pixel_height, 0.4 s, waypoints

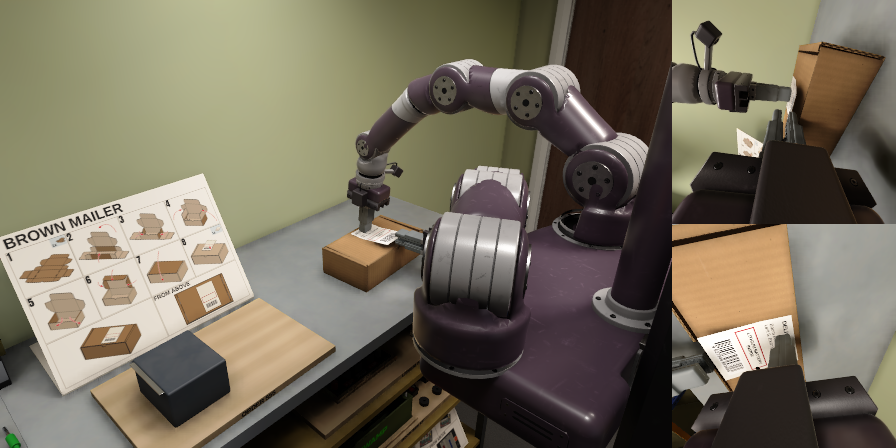R 59 598 1152, -7 99 9, -75 -12 65, 0. L 143 591 1077, -74 4 67, 3 100 -3, 9. Base. Camera 682, -1 46 89, 100 3 0

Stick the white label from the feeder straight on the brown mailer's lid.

R365227080500500500501 L406240087497509497543 B500500500
